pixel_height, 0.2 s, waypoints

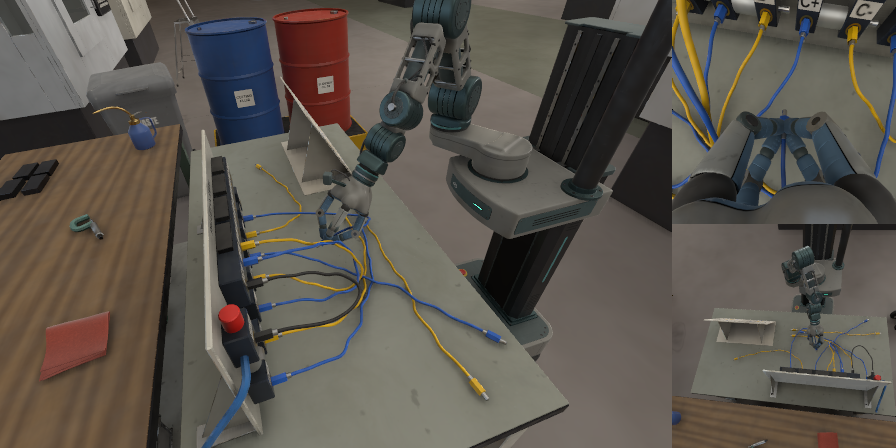R -51 553 609, -55 78 -32, 12 44 89, 5, tips 0 -9 156, 10 0 156, 0 15 156, -16 0 156. Base. Camera 632, -4 65 76, 100 6 0

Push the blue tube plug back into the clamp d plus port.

R326225111500500500495t500515491i474500483m500476485r526500484 B500500500
